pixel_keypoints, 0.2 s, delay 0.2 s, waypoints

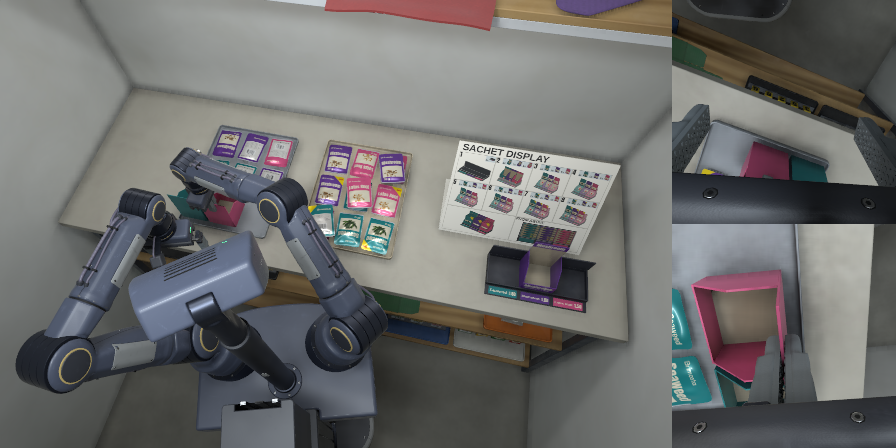R -369 -52 1369, 6 45 89, -25 87 -42, 2. L -376 67 1112, 5 45 89, -100 9 1, 110. Base. Camera 1305, -5 -45 -89

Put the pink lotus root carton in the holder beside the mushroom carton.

R366442500379470499377475501 L327507501320543501372536501 B500500501
